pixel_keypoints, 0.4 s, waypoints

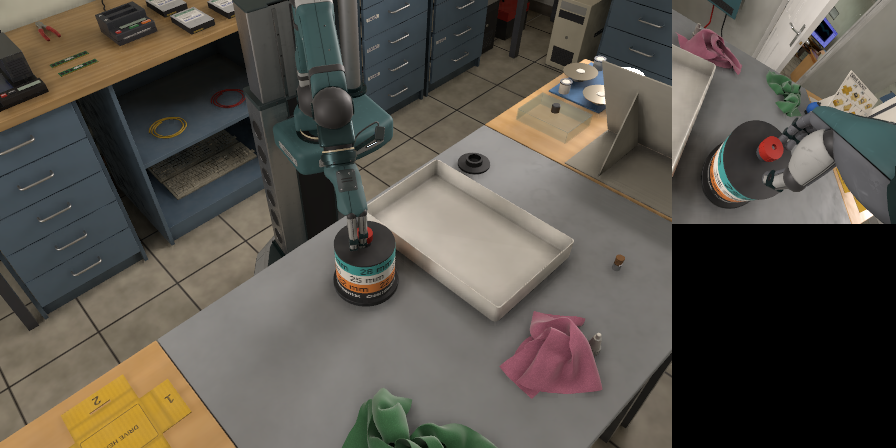R 38 15 1084, 7 70 71, 14 70 -70, 46, tips 15 16 125, 21 77 125, 4 77 125. Base. Camera 930, -7 -70 -71

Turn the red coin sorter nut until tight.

R525442498523493500530532496t500500500i500500500m500500500 B500500500
